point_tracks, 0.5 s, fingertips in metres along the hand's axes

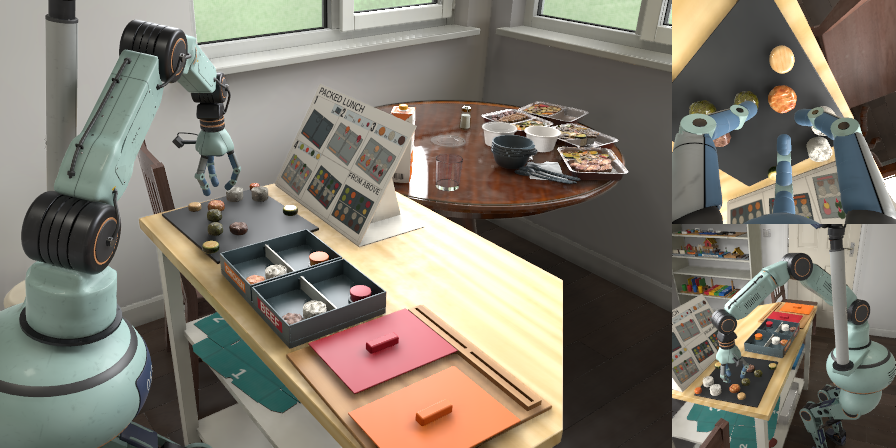R -300 -101 1693, 1 89 45, 52 -39 76, 43, tips 0 -43 147, 20 11 146, -20 11 147. Base. Camera 752, 0 -89 -45
0: (213.0, 138.9, 1.639)
1: (209.2, 187.9, 1.670)
2: (225.3, 179.4, 1.717)
3 thumb: (0.000, -0.043, 0.147)
4 index: (0.020, 0.011, 0.146)
5 middle: (-0.020, 0.011, 0.147)
base: (0.000, 0.000, 0.000)

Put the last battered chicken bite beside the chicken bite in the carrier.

0: (213.1, 143.6, 1.653)
1: (208.6, 191.8, 1.685)
2: (225.4, 183.4, 1.731)
5 middle: (-0.020, 0.012, 0.147)
